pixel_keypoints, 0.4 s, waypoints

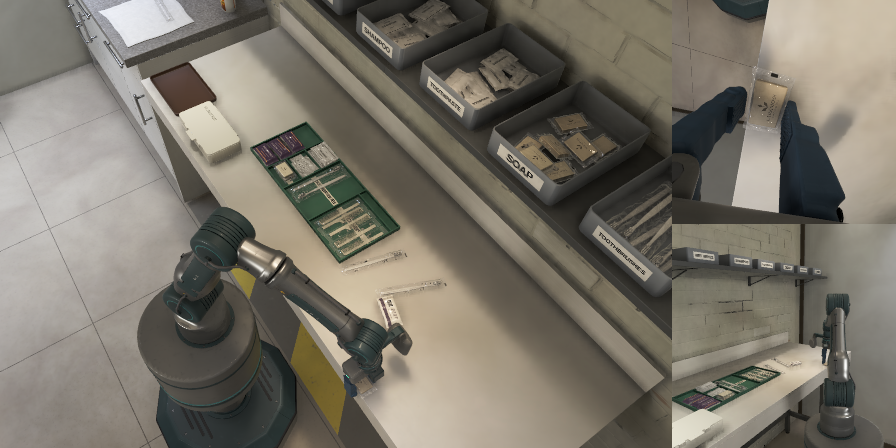R 84 388 1456, 7 54 84, 83 -50 25, 46. Base. Camera 1422, 0 -58 -81

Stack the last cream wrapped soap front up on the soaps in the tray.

R517718496519742504539718494 B500500500
